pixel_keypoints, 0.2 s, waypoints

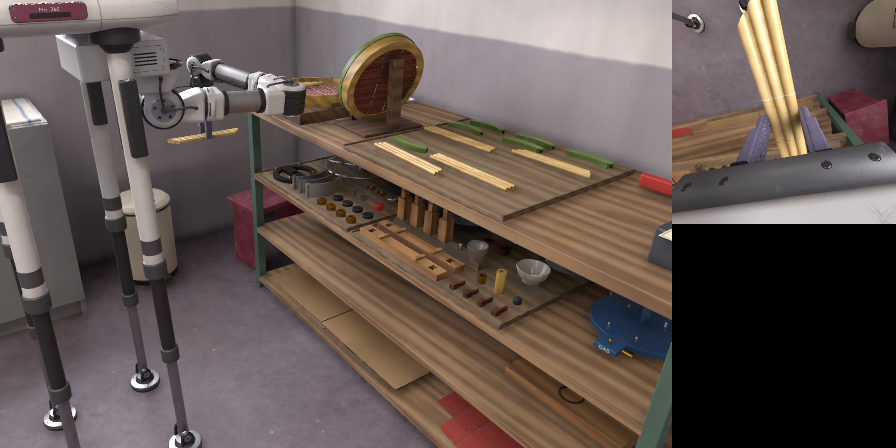R -431 -300 1882, -2 90 44, -57 -37 73, 38. Base. Camera 1365, 2 -90 -44

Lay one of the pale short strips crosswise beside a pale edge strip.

R366301495373357497366352493
